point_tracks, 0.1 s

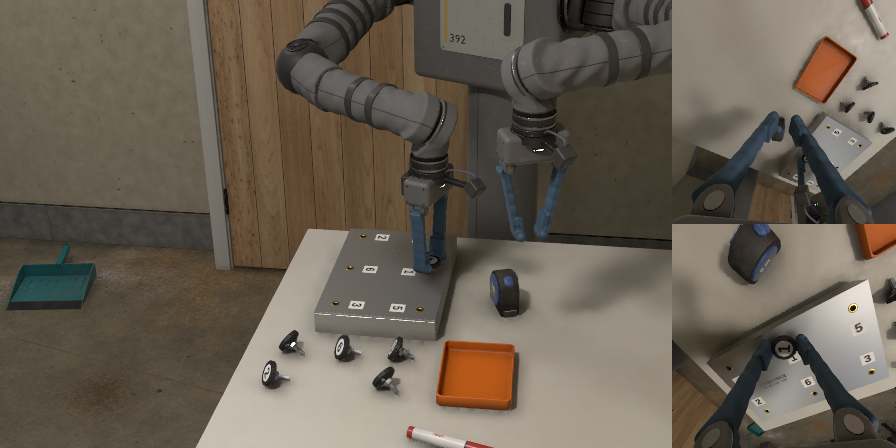R 160 58 1869, 5 89 45, -51 41 -76, 38. L 294 8 1656, 5 89 45, -99 11 -12, 18. Camera 1776, -5 -89 -45
0: (428.2, 193.4, 1.815)
1: (436.3, 249.7, 1.891)
2: (421.1, 264.3, 1.847)
10: (531.8, 155.2, 1.602)
11: (517.1, 229.5, 1.654)
12: (541.0, 226.7, 1.658)

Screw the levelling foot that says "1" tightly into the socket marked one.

0: (427.9, 193.3, 1.816)
1: (439.5, 252.7, 1.881)
2: (417.0, 261.0, 1.858)
10: (531.7, 155.0, 1.602)
11: (516.9, 229.3, 1.654)
12: (540.9, 226.6, 1.658)
